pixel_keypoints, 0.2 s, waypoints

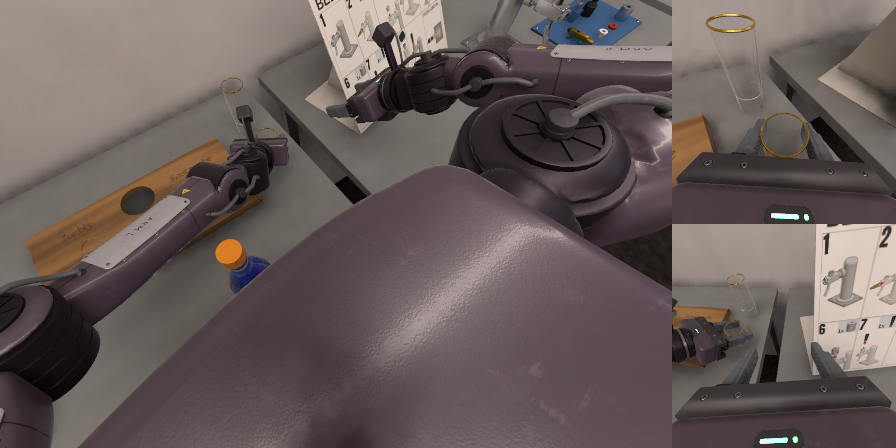R 22 -250 625, -58 -21 78, 67 -67 32, 76. L -159 -198 728, -3 -51 86, 100 -3 1, 53. Base. Head -50 64. Camera 612, 0 -43 -90

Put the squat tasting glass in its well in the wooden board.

R553303500 L420389474444365477415367478 B500500500
